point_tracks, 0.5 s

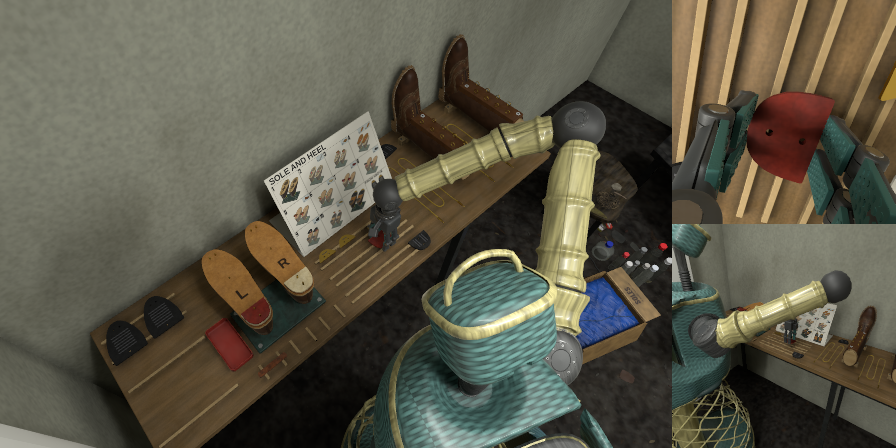R 148 42 1439, 1 54 84, -65 -64 42, 52. Base. Camera 1299, -3 -54 -84
0: (384.3, 215.5, 1.338)
1: (389.2, 243.6, 1.424)
2: (373.7, 228.9, 1.454)
base: (0.000, 0.000, 0.000)

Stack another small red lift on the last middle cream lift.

0: (361.1, 218.2, 1.243)
1: (367.1, 247.3, 1.331)
2: (352.7, 233.2, 1.358)
